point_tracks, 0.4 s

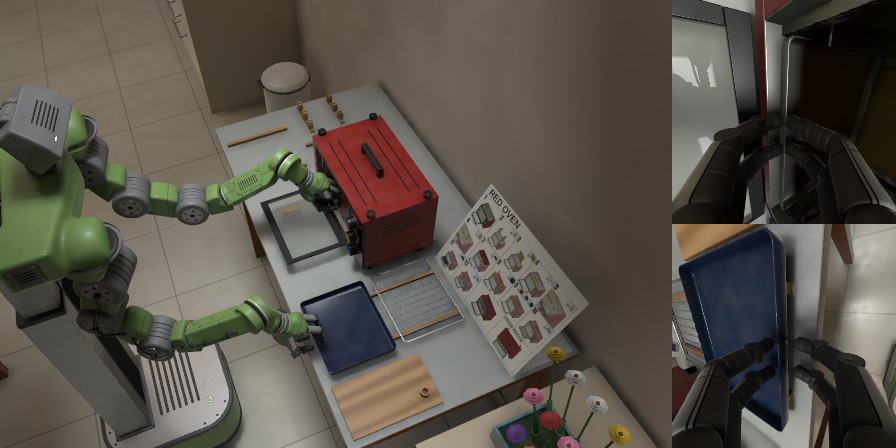R -61 310 1595, 53 37 76, -76 61 24, 22, tips 19 -19 147, 18 19 146, -18 18 147, -18 -19 147. L -6 -70 1847, 55 39 74, 76 -61 -24, 0, tips 18 6 146, 18 -8 145, -18 -7 145, -18 7 146. Base. Camera 1442, -5 -64 -77
0: (286.1, 326.4, 1.503)
1: (318.2, 332.6, 1.590)
2: (306.7, 341.2, 1.600)
3: (0.019, -0.019, 0.147)
4: (0.018, 0.019, 0.146)
5: (-0.018, 0.018, 0.147)
6: (-0.018, -0.019, 0.147)
10: (311.0, 183.9, 1.759)
11: (335.6, 198.8, 1.845)
12: (330.8, 202.7, 1.850)
13: (0.018, 0.006, 0.146)
14: (0.018, -0.008, 0.145)
15: (-0.018, -0.007, 0.145)
16: (-0.018, 0.007, 0.146)
base: (0.000, 0.000, 0.000)

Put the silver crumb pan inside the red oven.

0: (286.4, 326.4, 1.504)
1: (316.0, 334.1, 1.592)
2: (308.9, 339.4, 1.598)
3: (0.019, -0.010, 0.147)
4: (0.018, 0.011, 0.147)
5: (-0.018, 0.010, 0.147)
6: (-0.018, -0.010, 0.147)
10: (310.4, 183.6, 1.758)
11: (335.5, 198.1, 1.843)
12: (330.1, 202.6, 1.848)
13: (0.018, 0.008, 0.146)
14: (0.018, -0.011, 0.145)
15: (-0.018, -0.011, 0.145)
16: (-0.018, 0.010, 0.146)
